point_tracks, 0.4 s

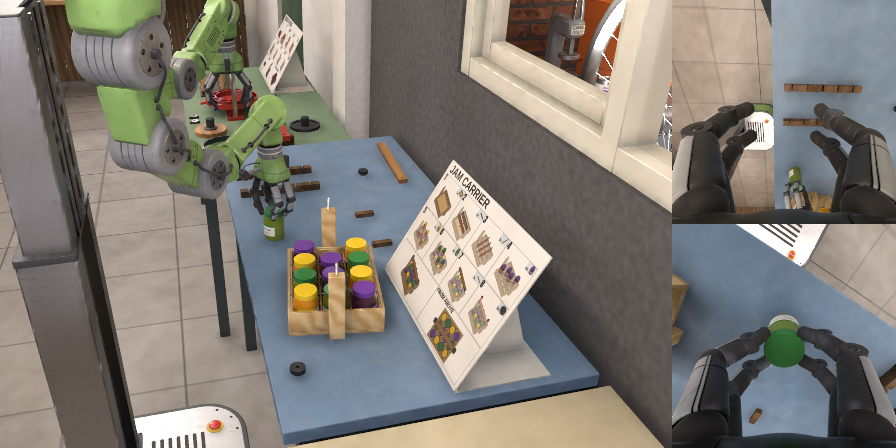R -157 -34 1649, 0 88 48, -69 -35 63, 29, tips 19 -22 146, 18 23 146, -18 23 146, -18 -22 146. L -304 -346 1880, 1 88 48, 97 -12 20, 66, tips 19 41 147, 18 -41 146, -18 -41 146, -18 41 147. Base. Camera 841, -1 -88 -48
0: (269.8, 165.5, 1.591)
1: (278.5, 212.8, 1.633)
2: (266.2, 206.3, 1.664)
3: (0.019, -0.022, 0.146)
4: (0.018, 0.023, 0.146)
5: (-0.018, 0.023, 0.146)
6: (-0.018, -0.022, 0.146)
10: (224.9, 59.9, 1.822)
11: (243.6, 100.6, 1.889)
12: (213.3, 103.0, 1.872)
13: (0.019, 0.041, 0.147)
14: (0.018, -0.041, 0.146)
15: (-0.018, -0.041, 0.146)
16: (-0.018, 0.041, 0.147)
base: (0.000, 0.000, 0.000)

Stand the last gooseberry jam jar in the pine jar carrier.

0: (269.9, 163.9, 1.589)
1: (276.3, 210.1, 1.637)
2: (268.4, 206.0, 1.656)
3: (0.018, -0.002, 0.138)
4: (0.018, -0.008, 0.132)
5: (-0.018, -0.007, 0.133)
6: (-0.018, 0.006, 0.133)
10: (224.9, 59.9, 1.822)
11: (243.7, 100.6, 1.889)
12: (213.3, 103.1, 1.871)
13: (0.019, 0.041, 0.146)
14: (0.018, -0.042, 0.146)
